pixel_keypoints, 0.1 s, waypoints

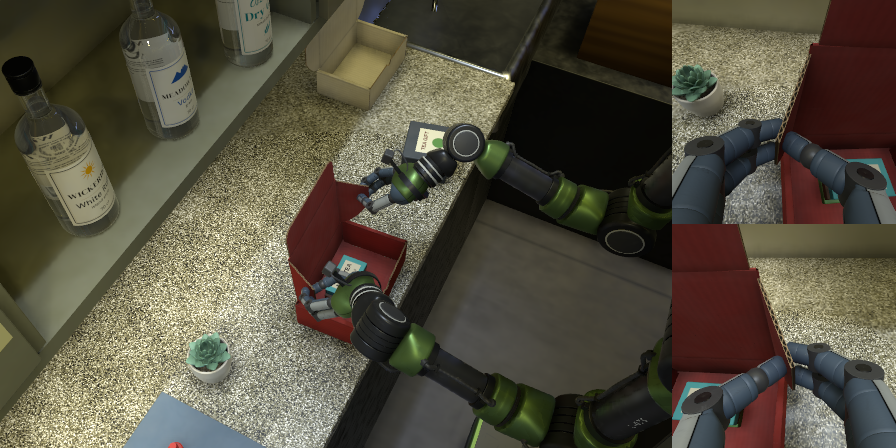R 56 -58 1410, -74 19 64, 29 -78 56, 0, tips 0 -5 141, 12 8 144, -12 11 145. L -43 127 1278, -66 4 75, 51 -71 49, 0, tips 0 6 142, 12 -7 143, -12 -10 145. Base. Camera 1287, 0 -58 -82

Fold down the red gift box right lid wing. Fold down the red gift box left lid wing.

R570455488524471496528460495t500510495i500490497m500488495 L529584513484587507480600506t500490495i500509496m500513495 B501500500
